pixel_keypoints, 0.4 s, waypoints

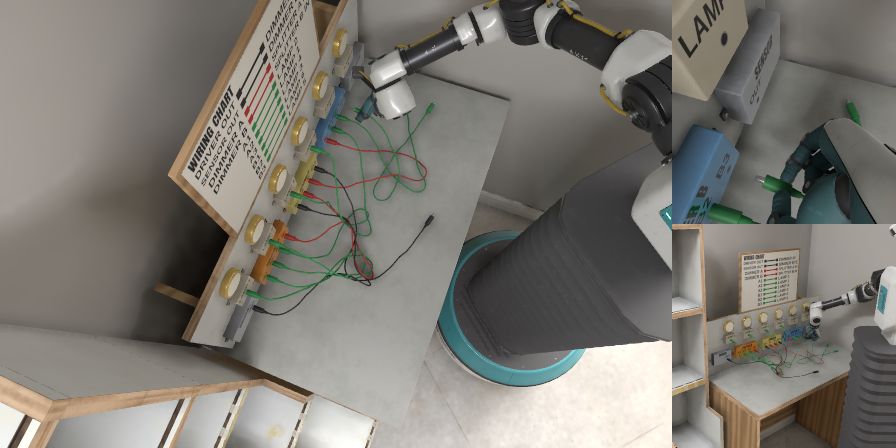R 65 -288 1277, -50 35 79, 40 -72 56, 1, tips 18 35 106, 19 56 108, 6 45 63, -10 43 56, -22 42 51. Base. Camera 1985, -6 -28 -96

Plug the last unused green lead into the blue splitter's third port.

R541293504514334505516330501t500505498i501495497m500500500r500500500l500500500
